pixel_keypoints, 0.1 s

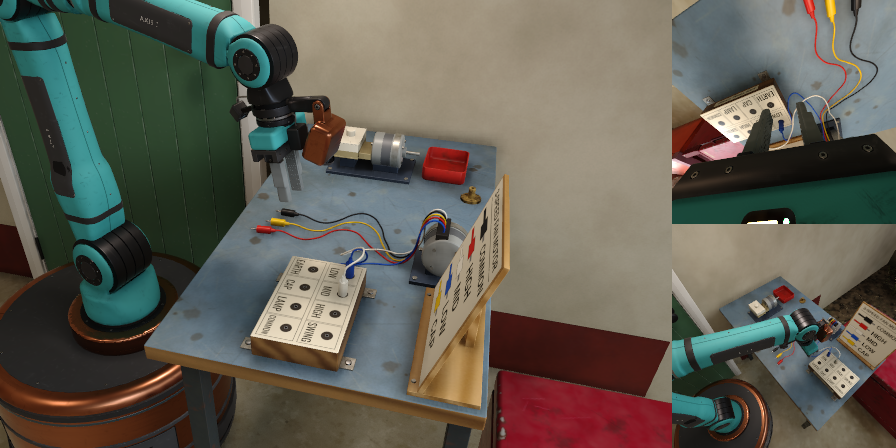R -77 -60 987, 15 87 47, 40 -49 77, 34. Camera 650, 2 -84 -54

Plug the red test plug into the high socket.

R446343519441449528452428528
